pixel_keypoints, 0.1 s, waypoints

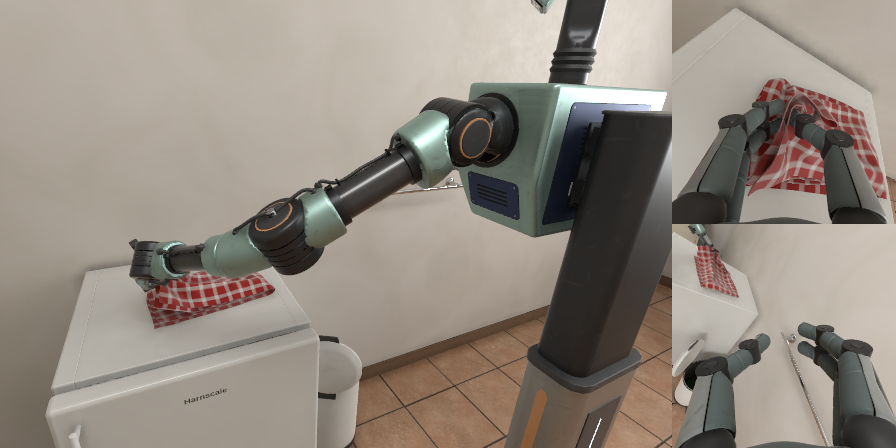R 366 -214 1182, -98 7 18, 1 -90 43, 30, tips 0 -24 145, 12 23 147, -12 23 146. L -450 134 919, -38 25 89, 72 -51 46, 0, tips 0 10 147, 12 -7 148, -12 -5 147. Camera 1419, 4 -93 -35

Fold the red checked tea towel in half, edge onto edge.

R649395501611412499609390502t500500500i500501499m500500500 L320568500326575499318581499t500464475i500529482m500527484
